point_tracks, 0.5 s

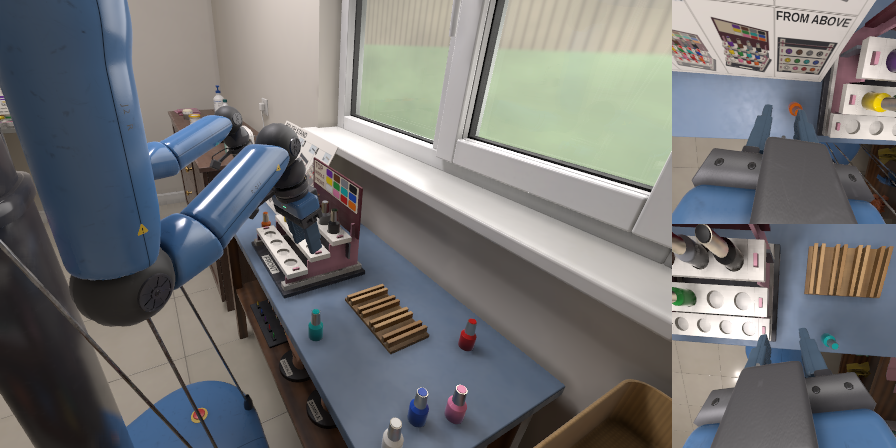R -61 36 731, 17 77 62, 67 37 -64, 42. L -229 -107 1057, 29 78 56, 37 44 -81, 34. Base. Camera 535, 3 -89 -46
0: (291.9, 193.6, 0.656)
1: (297.3, 234.2, 0.751)
2: (315.3, 245.9, 0.711)
10: (243.6, 153.2, 0.990)
11: (262.2, 191.3, 1.035)
12: (258.8, 185.0, 1.079)
base: (0.000, 0.000, 0.000)

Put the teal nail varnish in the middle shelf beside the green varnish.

0: (296.8, 245.3, 0.591)
1: (303.0, 280.2, 0.688)
2: (324.9, 294.9, 0.651)
10: (243.6, 153.2, 0.990)
11: (262.2, 191.3, 1.035)
12: (258.8, 185.0, 1.078)
